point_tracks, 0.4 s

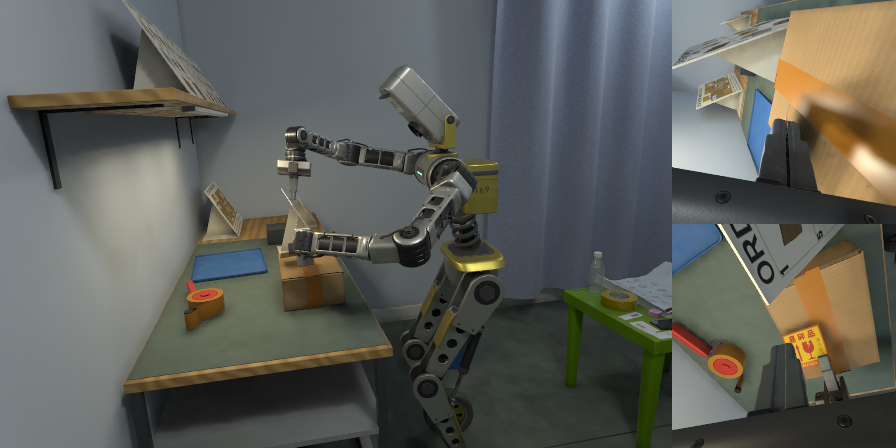R -148 -93 1520, -7 100 1, 100 7 -1, 0. L -107 85 1402, -13 17 98, 12 98 -15, 0. Base. Camera 556, -6 -97 -23
0: (293.8, 160.6, 1.518)
1: (288.6, 195.5, 1.520)
2: (294.5, 195.9, 1.520)
10: (303.2, 245.5, 1.284)
11: (301.4, 253.1, 1.400)
12: (300.8, 246.8, 1.403)
base: (0.000, 0.000, 0.000)

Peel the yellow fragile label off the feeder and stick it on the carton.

0: (288.1, 185.1, 1.473)
1: (284.4, 221.1, 1.462)
2: (290.4, 221.1, 1.460)
10: (303.4, 245.6, 1.288)
11: (302.0, 258.2, 1.399)
12: (301.3, 252.1, 1.405)
